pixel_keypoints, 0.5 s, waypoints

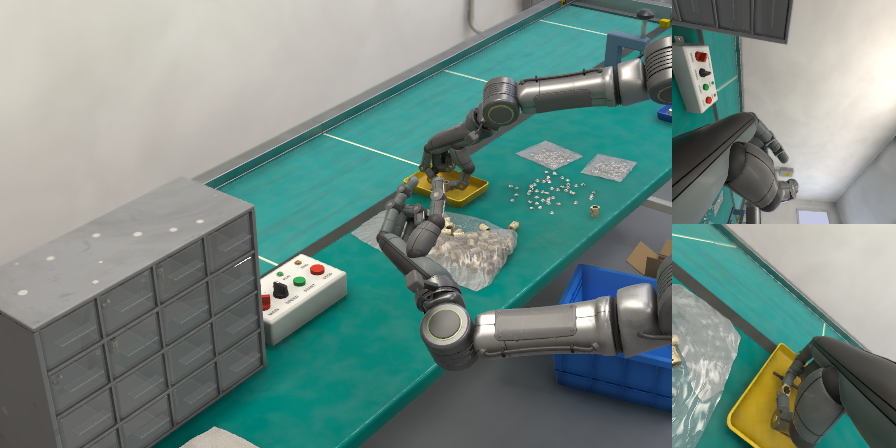R 231 -75 2215, 5 86 51, -81 -26 52, 4, tips 21 39 128, 22 68 130, 8 53 75, -12 52 66, -26 49 61. L 130 -55 1559, 31 -91 28, 73 4 -68, 15, tips 18 -32 148, 18 -79 149, 7 -52 88, -12 -48 78, -26 -47 71. Camera 1050, -3 -87 -50

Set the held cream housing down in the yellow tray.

R608370500616450499601443502t500492501i499510500m500499504r500500503l500499502 L563554500t500500500i500500500m500500500r500500500l500500500
